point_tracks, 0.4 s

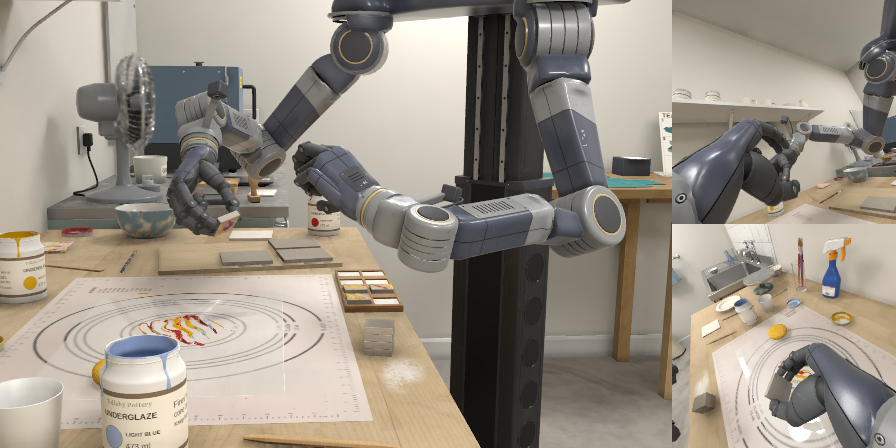R -173 -8 1146, 62 73 -28, -68 32 -66, 33, tips 15 22 124, 23 70 125, 6 71 125, -10 43 56, -22 42 51. L -31 -57 1115, -53 16 83, 42 90 9, 48, tips 15 -15 124, 23 -78 126, 7 -79 125, -10 -40 66, -21 -39 60. Base. Camera 1206, 0 -99 -17
0: (175.8, 161.4, 1.180)
1: (233.7, 212.5, 1.164)
2: (206.1, 223.6, 1.129)
3: (0.015, 0.022, 0.124)
4: (0.023, 0.070, 0.125)
5: (0.006, 0.071, 0.125)
6: (-0.010, 0.043, 0.056)
7: (-0.022, 0.042, 0.051)
10: (358.8, 165.5, 1.015)
11: (323.3, 205.0, 1.118)
12: (303.8, 162.7, 1.112)
13: (0.015, -0.015, 0.124)
14: (0.023, -0.078, 0.126)
15: (0.007, -0.079, 0.125)
16: (-0.010, -0.040, 0.066)
17: (-0.021, -0.039, 0.060)
base: (0.000, 0.000, 0.000)

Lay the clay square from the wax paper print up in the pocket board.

0: (181.3, 158.3, 1.196)
1: (240.7, 192.3, 1.153)
2: (221.1, 202.4, 1.130)
3: (0.016, 0.036, 0.121)
4: (0.023, 0.063, 0.124)
5: (0.006, 0.064, 0.123)
7: (-0.021, 0.041, 0.052)
10: (353.7, 172.6, 0.992)
11: (306.1, 193.5, 1.095)
12: (287.4, 151.6, 1.069)
17: (-0.021, -0.039, 0.059)
